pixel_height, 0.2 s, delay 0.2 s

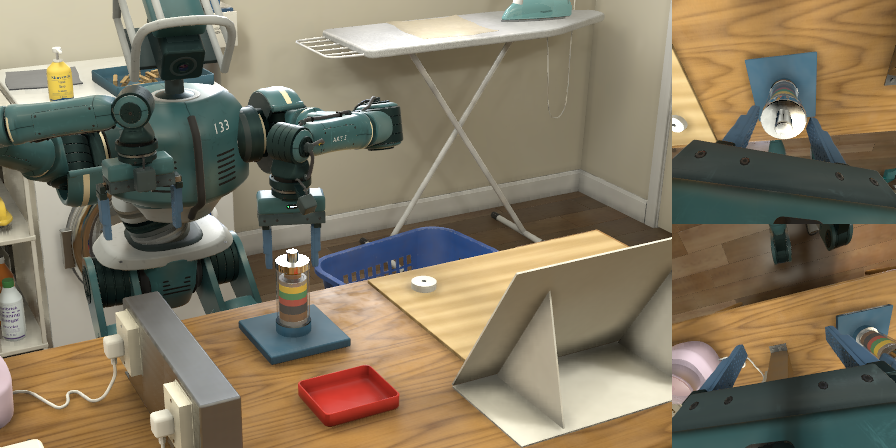R -328 694 1682, 0 100 0, 90 0 45, 110. L -76 751 1668, 0 100 1, -99 0 -13, 67. Base. Camera 902, 0 38 92, 100 0 0

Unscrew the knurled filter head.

R142225208 L291258151499504500483 B500500500
